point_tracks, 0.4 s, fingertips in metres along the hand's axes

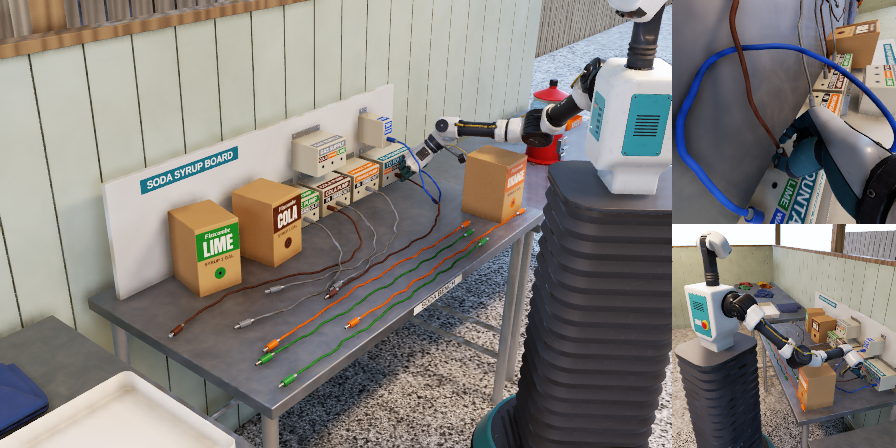R 241 -163 2585, -41 46 79, -62 49 -61, 9, tips 15 30 124, 16 64 126, 7 44 70, -10 41 63, -21 40 57. Base. Camera 1053, 1 -90 -44
0: (422.2, 157.5, 2.491)
1: (407.1, 173.9, 2.594)
2: (402.3, 177.7, 2.577)
3 thumb: (0.015, 0.030, 0.124)
4 index: (0.016, 0.064, 0.126)
5 middle: (0.007, 0.044, 0.070)
6 ring: (-0.010, 0.041, 0.063)
7 little: (-0.021, 0.040, 0.057)
base: (0.000, 0.000, 0.000)

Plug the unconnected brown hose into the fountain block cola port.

0: (422.9, 157.9, 2.489)
1: (407.8, 174.2, 2.592)
2: (402.9, 178.0, 2.574)
3 thumb: (0.016, 0.030, 0.124)
5 middle: (0.006, 0.043, 0.073)
6 ring: (-0.010, 0.040, 0.066)
7 little: (-0.021, 0.040, 0.059)
